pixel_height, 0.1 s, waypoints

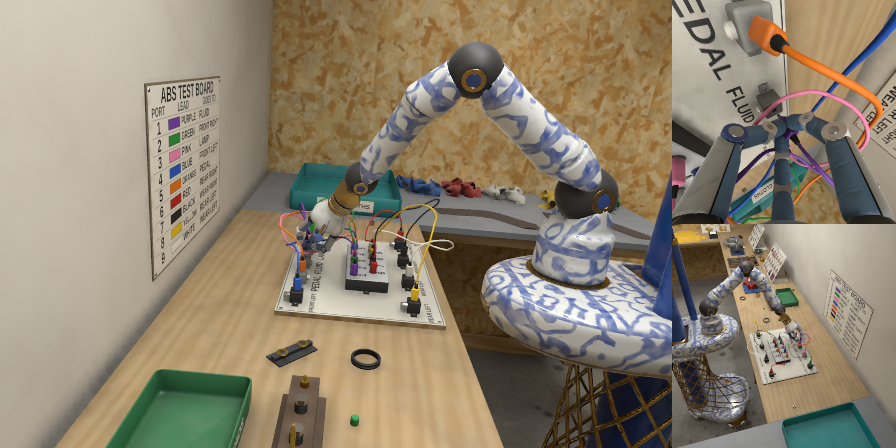R -33 438 1156, -43 80 43, -59 -60 53, 5, tips 0 -6 143, 12 4 145, -12 4 146. Base. Camera 516, 2 31 95, 100 -8 0

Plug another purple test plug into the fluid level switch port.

R308245071500500501509t500515490i472487480m528487480 B500500500
